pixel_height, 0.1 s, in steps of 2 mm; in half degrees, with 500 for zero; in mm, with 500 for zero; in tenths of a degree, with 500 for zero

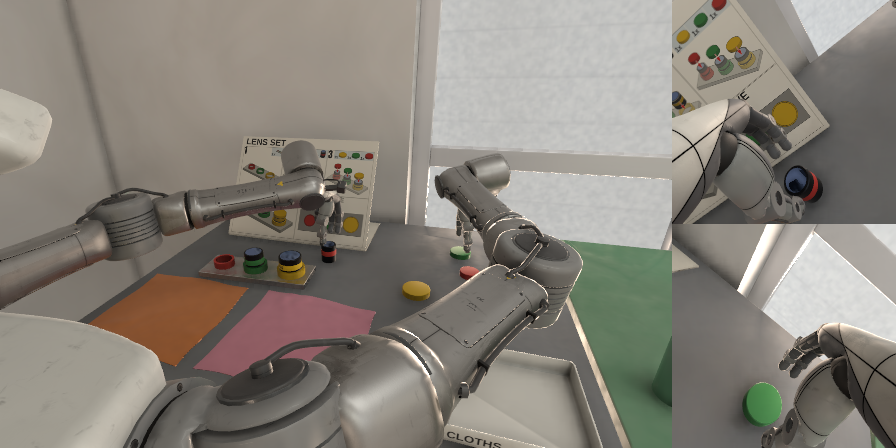R 316 431 883, 0 100 1, 22 -1 97, 71, tips 12 7 134, 25 95 135, 7 94 135, -11 44 71. L -26 403 871, 0 100 0, -33 0 -95, 56, tips 13 -15 134, 26 -87 136, 6 -87 136, -11 -43 71. Base. Camera 1338, -1 40 92, 100 2 0

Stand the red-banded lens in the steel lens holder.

R462239451500500499501t500500500i500500500m500500500r500500500 L328233468500500500499t500500500i500500500m500500500r500500500 B500500500
